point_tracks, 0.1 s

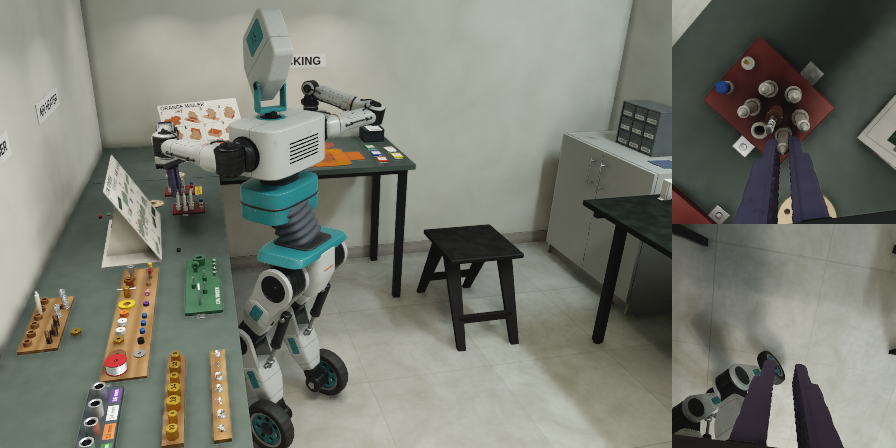R -105 -326 2584, 1 95 32, 97 -8 22, 19. L -639 -123 2389, 6 93 36, -44 35 -83, 10. Base. Camera 899, 1 -92 -39
0: (310.1, 120.0, 2.546)
1: (306.3, 148.0, 2.580)
2: (315.1, 147.5, 2.588)
10: (170.7, 163.5, 2.346)
11: (173.0, 193.6, 2.377)
12: (178.0, 191.3, 2.402)
base: (0.000, 0.000, 0.000)

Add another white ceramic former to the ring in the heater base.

10: (170.8, 164.2, 2.347)
11: (172.6, 194.6, 2.375)
12: (178.6, 191.7, 2.406)
